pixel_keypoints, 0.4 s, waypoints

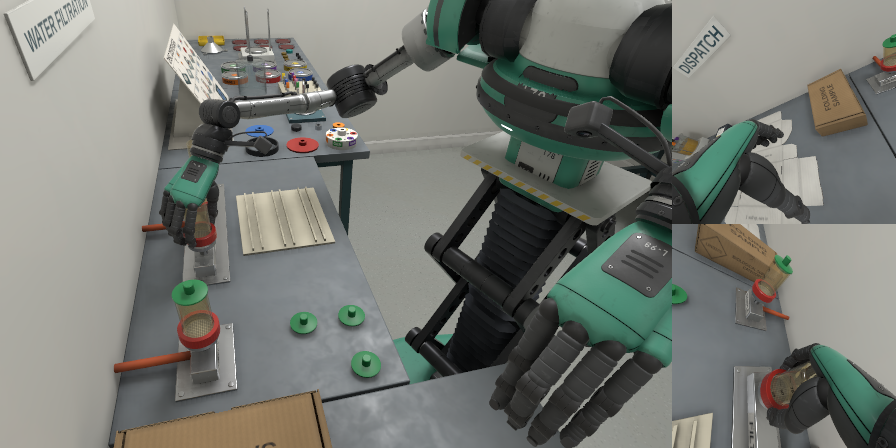R -259 12 795, -12 78 61, -35 54 -77, 54, tips 15 14 124, 22 82 125, 4 83 125, -13 77 122, -28 79 109. L 180 119 348, -4 80 59, 82 -31 48, 96, tips 15 12 123, 21 -106 124, 4 -106 125, -13 -107 122, -28 -104 102. Camera 585, 3 -80 -60

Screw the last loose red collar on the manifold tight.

R354433489380506474348514523t501513498i500490500m500493500l500499500 L774551500
